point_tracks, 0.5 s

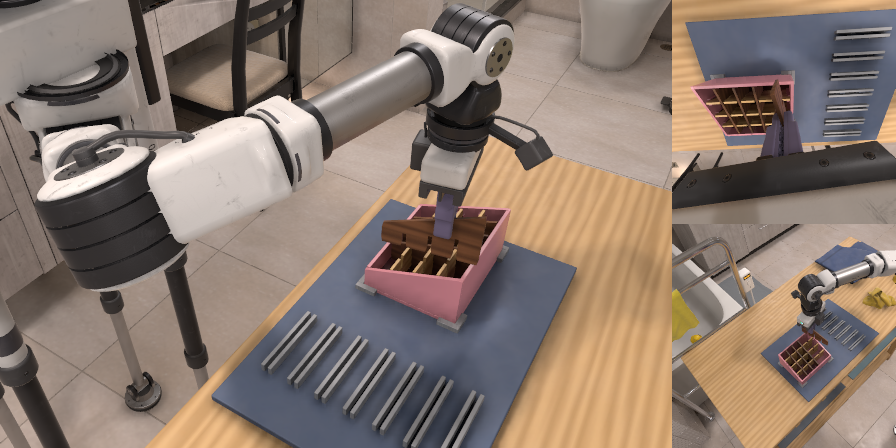R 129 1 753, 0 77 64, -37 60 -71, 3. Camera 640, 0 -76 -64
0: (456.3, 136.7, 0.676)
1: (446.2, 217.7, 0.761)
2: (441.4, 229.3, 0.745)

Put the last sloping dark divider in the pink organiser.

0: (451.9, 127.9, 0.693)
1: (443.2, 208.9, 0.777)
2: (436.2, 217.8, 0.764)
